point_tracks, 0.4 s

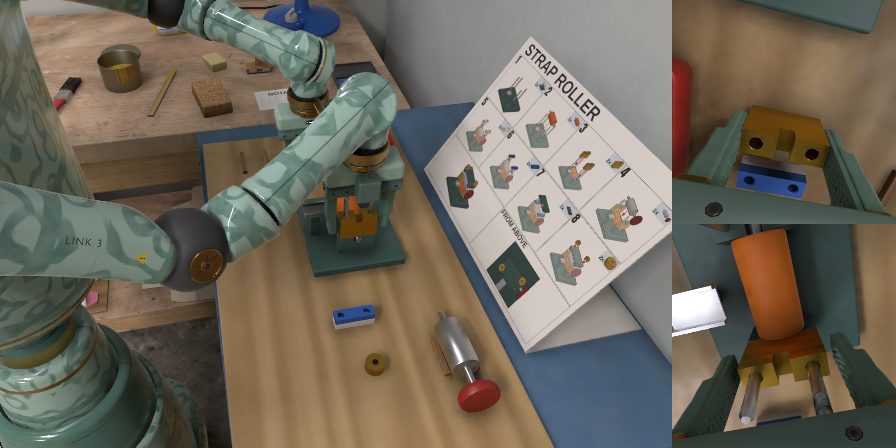R 33 -5 859, -3 71 70, 97 -14 18, 72. L -51 -113 1035, -3 71 70, -97 14 -18, 58. Base. Camera 686, 3 -71 -70
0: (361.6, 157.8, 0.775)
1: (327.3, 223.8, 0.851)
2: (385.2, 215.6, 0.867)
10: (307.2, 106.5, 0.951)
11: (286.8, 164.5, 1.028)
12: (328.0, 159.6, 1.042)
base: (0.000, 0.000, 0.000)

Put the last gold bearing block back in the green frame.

0: (363.4, 138.8, 0.754)
1: (328.0, 208.1, 0.829)
2: (387.2, 200.1, 0.846)
10: (307.2, 92.8, 0.932)
11: (289.7, 152.6, 1.010)
12: (325.2, 148.5, 1.022)
